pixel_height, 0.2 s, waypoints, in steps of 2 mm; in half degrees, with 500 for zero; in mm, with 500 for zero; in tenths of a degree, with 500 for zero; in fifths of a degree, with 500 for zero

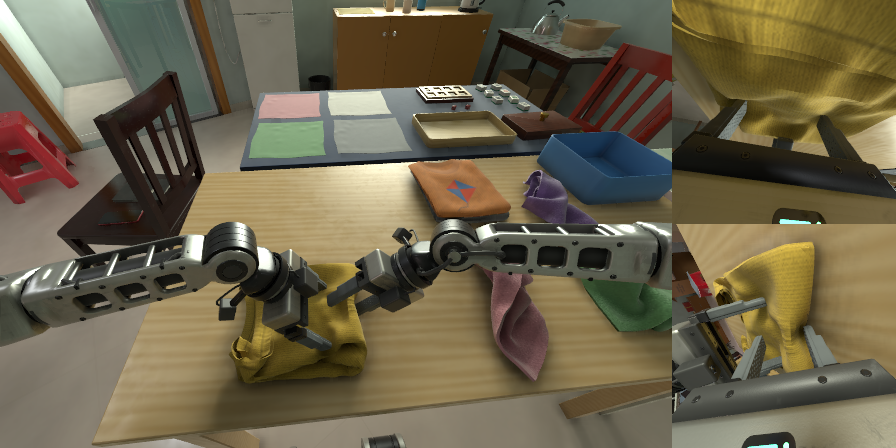R 19 439 231, -70 71 -6, 71 71 6, 54. L -27 446 218, 50 87 4, -9 0 100, 99. Base. Head -6 46. Camera 1234, 0 72 70, 100 0 0

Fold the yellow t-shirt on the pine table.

R344303397500500501500 L320312393500500500500 B500500500
